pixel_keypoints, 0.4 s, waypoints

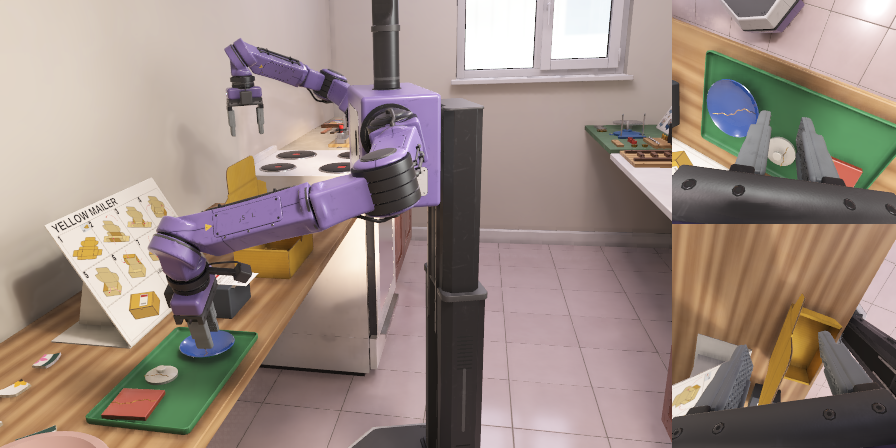R -256 -269 1720, 4 95 30, 95 -13 27, 70. L -229 194 1059, 8 79 60, -9 61 -79, 29. Base. Camera 1439, -5 -95 -30

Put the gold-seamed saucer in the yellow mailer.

R407296499395362500426357500 L357589499367678499374647499 B500500440
